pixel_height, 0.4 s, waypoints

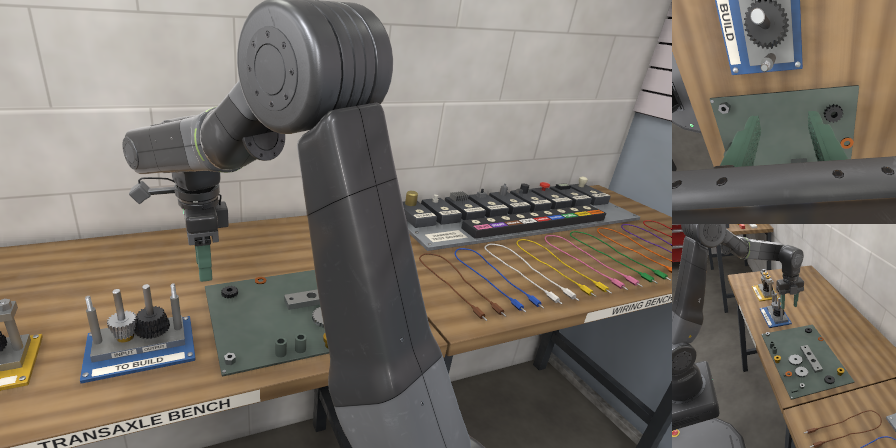R -207 432 671, 0 100 0, -35 0 94, 49. Base. Camera 564, 3 45 89, 100 -6 0

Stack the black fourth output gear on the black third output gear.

R282257115500500500501 B500500500
